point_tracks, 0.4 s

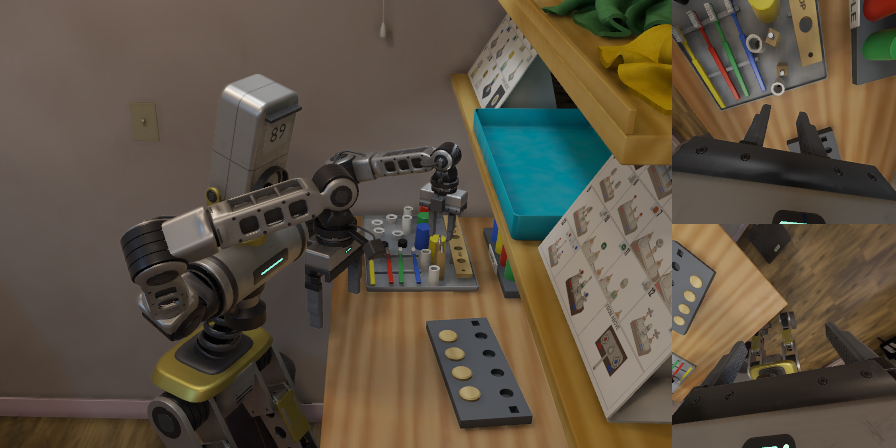R 0 130 1286, 1 89 46, -52 39 -76, 110. L 268 22 1978, 0 89 45, 86 23 -46, 37. Base. Camera 1932, -1 -89 -46
0: (334.3, 237.6, 1.231)
1: (354.5, 283.7, 1.335)
2: (313.7, 320.6, 1.237)
10: (443.0, 189.0, 1.923)
11: (450.5, 234.5, 1.965)
12: (430.0, 229.2, 1.991)
base: (0.000, 0.000, 0.000)

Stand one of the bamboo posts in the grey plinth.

0: (334.3, 237.8, 1.231)
1: (354.5, 283.9, 1.335)
2: (313.7, 320.7, 1.237)
10: (444.5, 193.5, 1.977)
11: (452.6, 236.7, 2.023)
12: (431.3, 233.2, 2.041)
